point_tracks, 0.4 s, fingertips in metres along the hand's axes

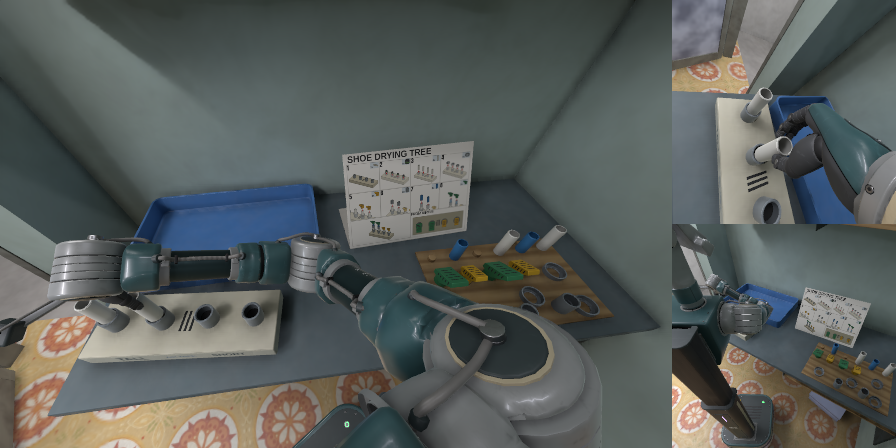R -420 154 497, -1 67 75, -82 -44 38, 24, tips 15 25 124, 24 64 125, 6 66 125, -10 43 56, -22 42 51. Base. Head -37 48. Camera 1476, 0 -67 -75
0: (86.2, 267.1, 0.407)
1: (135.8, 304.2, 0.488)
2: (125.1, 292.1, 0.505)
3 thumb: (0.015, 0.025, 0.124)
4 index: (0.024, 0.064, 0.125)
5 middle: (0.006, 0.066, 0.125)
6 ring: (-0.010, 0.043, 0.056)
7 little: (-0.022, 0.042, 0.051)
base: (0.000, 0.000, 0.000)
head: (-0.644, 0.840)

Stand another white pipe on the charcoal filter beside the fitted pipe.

0: (89.8, 269.4, 0.413)
1: (136.3, 303.6, 0.497)
2: (129.2, 295.6, 0.508)
3 thumb: (0.015, 0.037, 0.121)
4 index: (0.023, 0.059, 0.124)
5 middle: (0.006, 0.059, 0.122)
7 little: (-0.021, 0.042, 0.051)
